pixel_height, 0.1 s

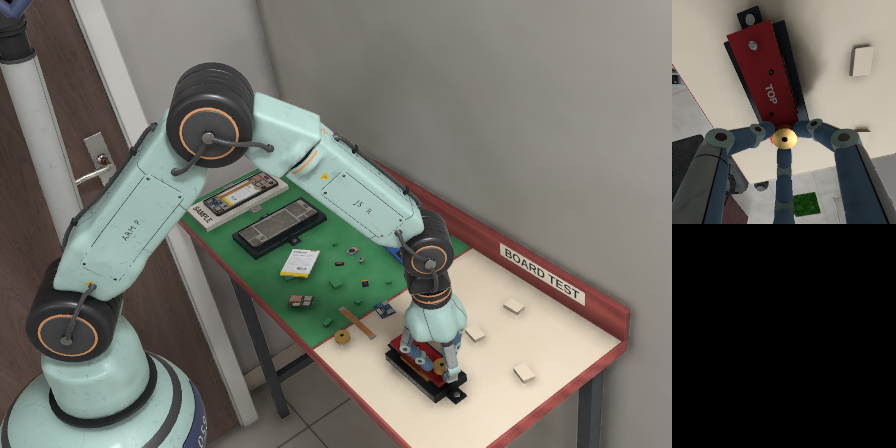R 11 904 805, 0 100 0, 98 0 -21, 26, tips 0 -21 146, 19 10 146, -19 11 146. Base. Camera 959, -11 59 80, 98 18 0

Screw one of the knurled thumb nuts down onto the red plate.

R440363056500446500499t500500500i499499500m500500500
